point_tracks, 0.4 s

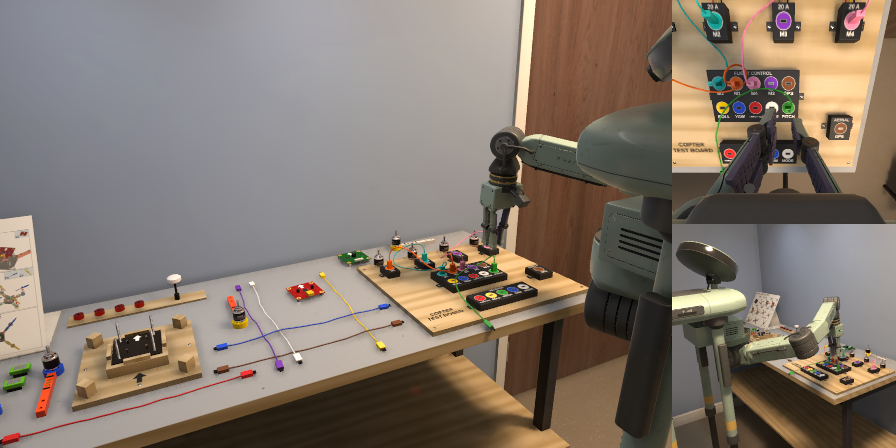R 401 37 1160, 1 92 39, 93 -16 34, 19. Base. Camera 539, -5 -95 -31
0: (499.9, 192.9, 1.113)
1: (487.5, 239.1, 1.153)
2: (500.0, 236.5, 1.167)
base: (0.000, 0.000, 0.000)

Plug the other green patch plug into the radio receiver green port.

0: (492.5, 198.4, 1.007)
1: (481.0, 250.2, 1.042)
2: (494.7, 247.1, 1.056)
